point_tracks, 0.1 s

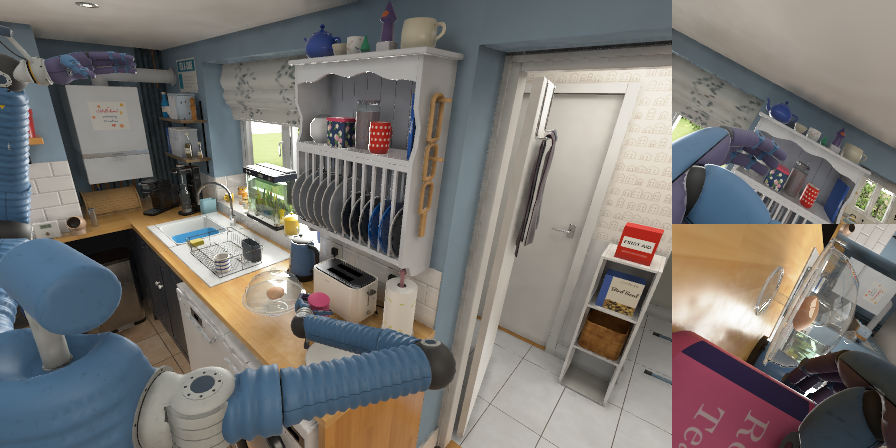R -74 343 1375, 57 2 82, -78 -28 55, 99, tips 15 -30 134, 24 84 143, 7 83 144, -11 79 136. L -570 -396 834, 98 19 -11, -20 62 -76, 116, tips 15 27 139, 23 -111 142, 6 -111 142, -11 -111 137. Camera 935, 2 -93 -36
0: (298.2, 310.7, 1.276)
1: (328.2, 311.0, 1.342)
2: (306.8, 299.1, 1.407)
3: (0.015, -0.030, 0.134)
4: (0.024, 0.084, 0.143)
5: (0.007, 0.083, 0.144)
6: (-0.011, 0.079, 0.136)
10: (68.4, 60.6, 0.847)
11: (89.8, 74.2, 0.782)
12: (128.7, 60.4, 0.885)
13: (0.015, 0.027, 0.139)
14: (0.023, -0.111, 0.142)
15: (0.006, -0.111, 0.142)
16: (-0.011, -0.111, 0.137)

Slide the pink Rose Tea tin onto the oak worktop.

0: (298.2, 310.5, 1.276)
1: (326.8, 310.1, 1.345)
2: (308.0, 299.7, 1.403)
3: (0.015, -0.020, 0.139)
4: (0.024, 0.076, 0.142)
5: (0.007, 0.079, 0.142)
6: (-0.010, 0.074, 0.135)
10: (68.3, 60.6, 0.847)
11: (89.8, 74.2, 0.782)
12: (128.6, 60.3, 0.885)
